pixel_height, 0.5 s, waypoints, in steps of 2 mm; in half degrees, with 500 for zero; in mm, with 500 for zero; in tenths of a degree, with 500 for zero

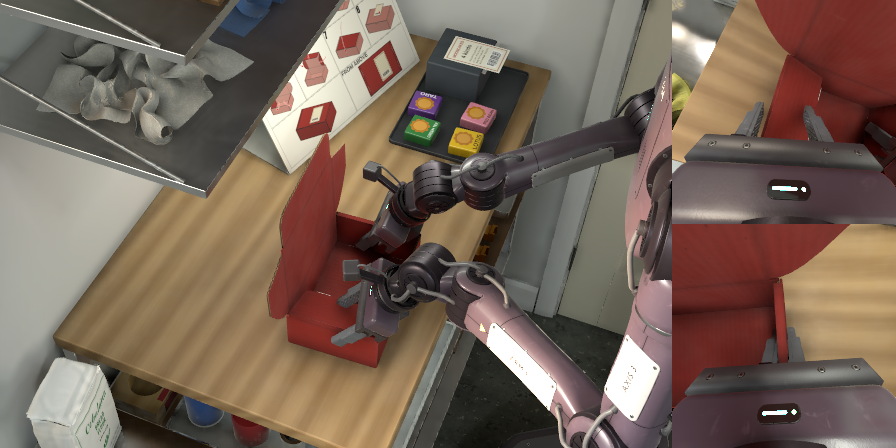R 49 1290 1083, -50 84 19, 34 -1 94, 9. L 9 1238 875, -56 81 18, 13 -13 98, 57. Base. Camera 2135, 0 76 66, 100 0 0

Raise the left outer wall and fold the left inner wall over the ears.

R365243417501499500499 L323325435484522499479 B500500500
